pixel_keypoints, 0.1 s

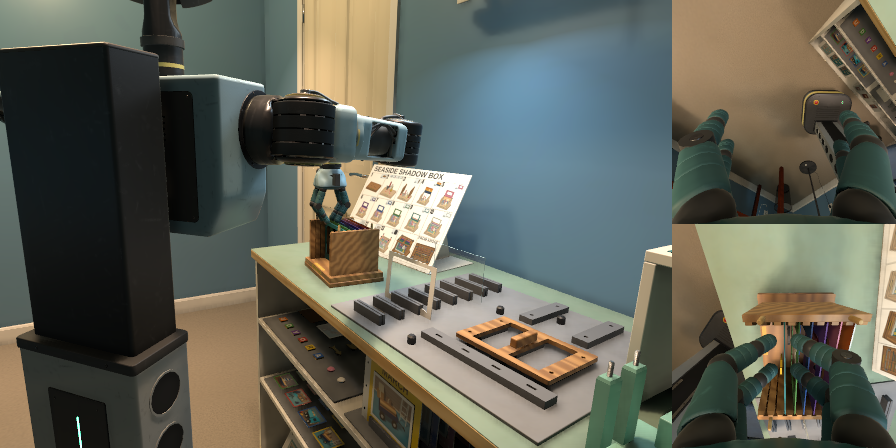R -17 -19 1174, -2 98 21, 92 -7 38, 13, tips 19 -15 131, 19 15 131, -19 15 131, -19 -15 131. L -561 -193 1169, -2 98 21, 94 9 -33, 112, tips 19 66 131, 19 -66 131, -19 -66 131, -19 66 131. Base. Camera 1203, 2 -98 -21

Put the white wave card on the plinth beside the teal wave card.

R495421492486488490502487495t500492500i500508500m500508500r500492500 L291325500 B500500500
